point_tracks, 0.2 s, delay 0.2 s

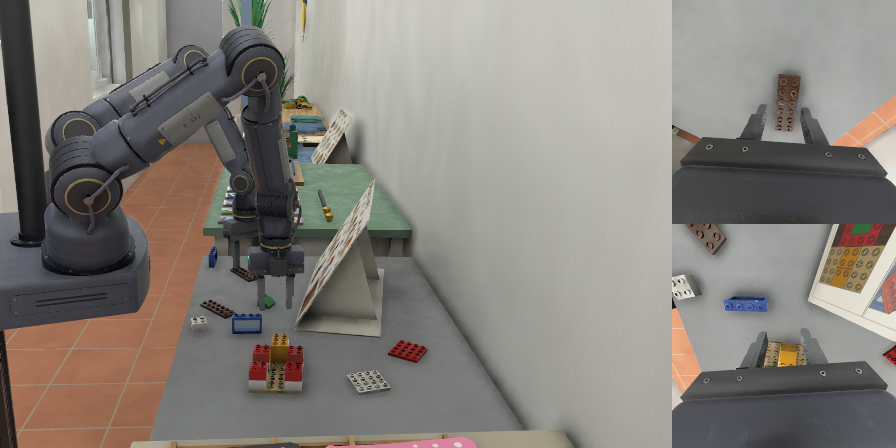R -128 167 1298, -4 96 29, 97 -3 24, 46. L -242 102 1653, -4 96 28, -77 15 -62, 46. Base. Camera 619, 4 -96 -29
0: (275.0, 248.3, 1.263)
1: (258.8, 303.2, 1.290)
2: (289.8, 301.3, 1.305)
10: (244.8, 218.0, 1.618)
11: (233.9, 263.4, 1.632)
12: (255.3, 258.8, 1.673)
base: (0.000, 0.000, 0.000)

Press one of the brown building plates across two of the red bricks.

0: (246.0, 237.1, 1.328)
1: (231.8, 291.1, 1.346)
2: (259.9, 286.6, 1.377)
10: (244.7, 218.0, 1.618)
11: (233.9, 263.4, 1.632)
12: (255.2, 258.7, 1.673)
